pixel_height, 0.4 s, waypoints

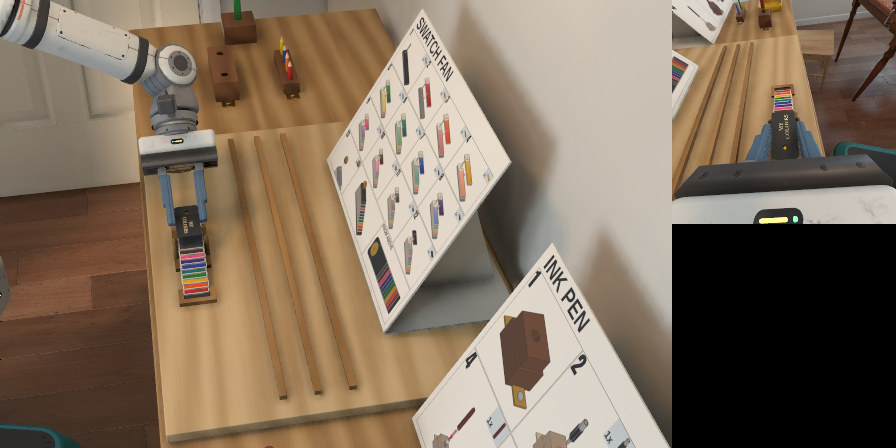R -218 932 1217, 16 65 -75, -98 2 -19, 35. Camera 1003, 0 61 79, 100 0 0

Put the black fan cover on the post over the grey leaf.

R187221060500500500490
